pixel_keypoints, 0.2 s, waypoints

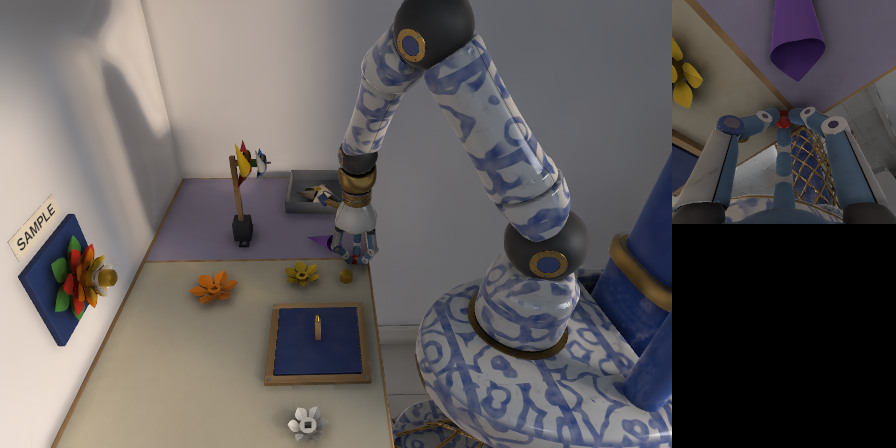R 43 71 983, 1 81 59, 93 -22 29, 13, tips 0 -14 147, 12 8 147, -13 7 146. Base. Camera 660, 0 -80 -59

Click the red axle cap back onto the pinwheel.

R519480501514548502522544498t500508497i489493494m509495496 B500500500
